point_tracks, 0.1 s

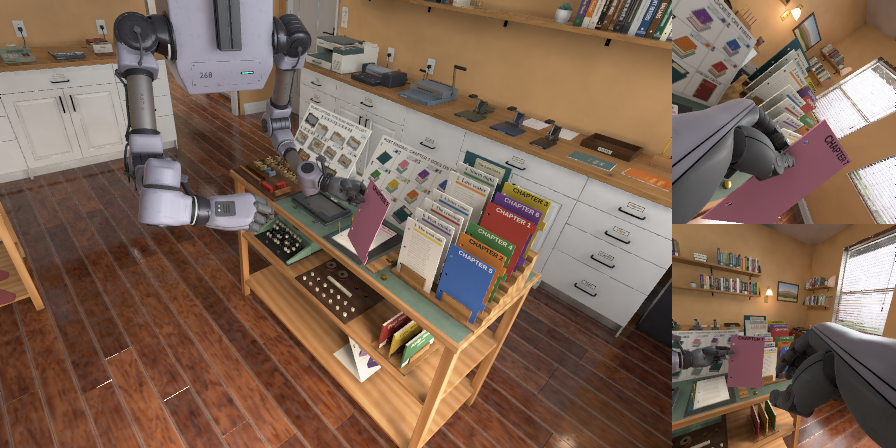R -180 -18 904, 32 28 91, 93 -26 -25, 23, tips 15 28 124, 22 66 125, 5 66 126, -11 40 66, -27 37 59. L 85 -75 1200, 41 56 -72, -89 6 -45, 0, tips 16 -43 124, 21 -53 125, 5 -52 125, -12 -43 55, -28 -40 51. Base. Camera 867, 8 -82 -56
0: (228.0, 197.9, 0.795)
1: (249.3, 217.7, 0.910)
2: (265.6, 212.8, 0.899)
3: (0.015, 0.028, 0.124)
4: (0.022, 0.066, 0.125)
5: (0.005, 0.066, 0.126)
6: (-0.011, 0.040, 0.066)
7: (-0.027, 0.037, 0.059)
10: (345.9, 179.9, 1.286)
11: (359.8, 198.8, 1.195)
12: (365.4, 198.6, 1.204)
13: (0.016, -0.043, 0.124)
14: (0.021, -0.053, 0.125)
15: (0.005, -0.052, 0.125)
16: (-0.012, -0.043, 0.055)
17: (-0.028, -0.040, 0.051)
base: (0.000, 0.000, 0.000)

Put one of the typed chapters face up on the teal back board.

0: (258.6, 193.9, 0.807)
1: (276.4, 213.1, 0.922)
2: (292.5, 207.0, 0.911)
4: (0.022, 0.065, 0.125)
6: (-0.012, 0.040, 0.066)
7: (-0.027, 0.037, 0.058)
10: (342.9, 180.8, 1.237)
11: (355.7, 201.5, 1.146)
12: (361.8, 199.8, 1.151)
13: (0.022, -0.076, 0.105)
14: (0.019, -0.034, 0.115)
15: (0.005, -0.037, 0.116)
